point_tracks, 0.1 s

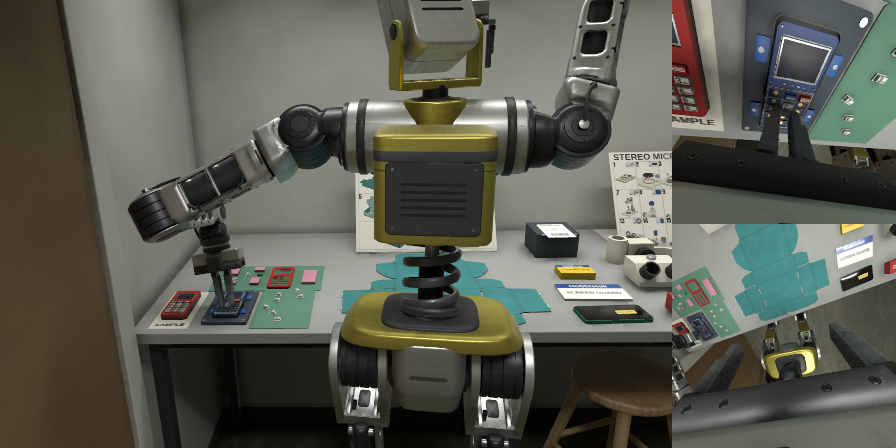R 258 -341 1131, 3 95 31, 98 3 -17, 110. L -258 180 1264, 17 98 8, 98 -16 -8, 12. Base. Camera 589, -3 -95 -31
0: (459.7, 0.3, 1.094)
1: (426.0, 62.4, 1.142)
2: (489.0, 60.8, 1.120)
10: (216.0, 249.6, 1.255)
11: (232.0, 298.3, 1.263)
12: (218.9, 300.4, 1.265)
base: (0.000, 0.000, 0.000)

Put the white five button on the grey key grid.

0: (459.9, 0.2, 1.094)
1: (426.1, 62.4, 1.142)
2: (489.2, 60.8, 1.120)
10: (218.0, 250.7, 1.243)
11: (231.8, 299.5, 1.263)
12: (219.6, 300.7, 1.265)
